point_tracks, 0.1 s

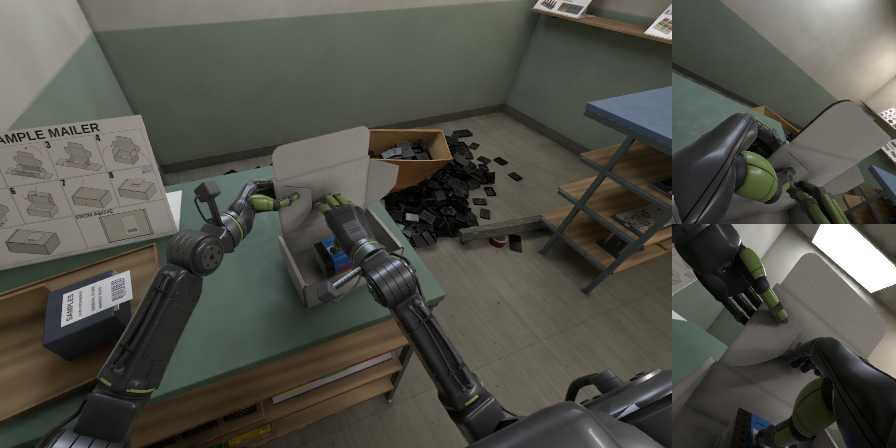R -20 7 652, -33 3 94, -31 -95 -7, 90, tips 16 -5 123, 21 99 125, 4 100 126, -12 100 121, -28 98 106. L -89 -62 608, 88 -14 45, 43 65 -63, 4, tips 15 -38 122, 21 -57 124, 4 -57 124, -12 -62 121, -27 -58 109. Base. Head -20 45. Camera 1431, 0 -71 -71
0: (345.4, 224.8, 0.539)
1: (333.5, 249.8, 0.656)
2: (317.9, 202.6, 0.648)
3: (0.016, -0.005, 0.123)
4: (0.021, 0.099, 0.125)
5: (0.004, 0.100, 0.126)
6: (-0.012, 0.100, 0.121)
7: (-0.028, 0.098, 0.106)
10: (230.9, 198.8, 0.555)
11: (293.6, 196.0, 0.601)
12: (289.8, 189.3, 0.616)
13: (0.015, -0.038, 0.122)
14: (0.021, -0.057, 0.124)
15: (0.004, -0.057, 0.124)
16: (-0.012, -0.062, 0.121)
17: (-0.027, -0.058, 0.109)
base: (0.000, 0.000, 0.000)
head: (-0.348, 0.785)

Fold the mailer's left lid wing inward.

0: (345.0, 227.4, 0.544)
1: (333.8, 253.2, 0.661)
2: (317.5, 203.6, 0.653)
3: (0.017, -0.018, 0.120)
4: (0.021, 0.100, 0.125)
5: (0.005, 0.099, 0.126)
7: (-0.027, 0.099, 0.105)
10: (232.1, 203.0, 0.562)
11: (293.7, 199.7, 0.609)
12: (290.5, 194.0, 0.622)
13: (0.016, -0.056, 0.115)
14: (0.020, -0.045, 0.120)
15: (0.004, -0.050, 0.121)
16: (-0.012, -0.060, 0.121)
17: (-0.027, -0.056, 0.109)
head: (-0.345, 0.786)
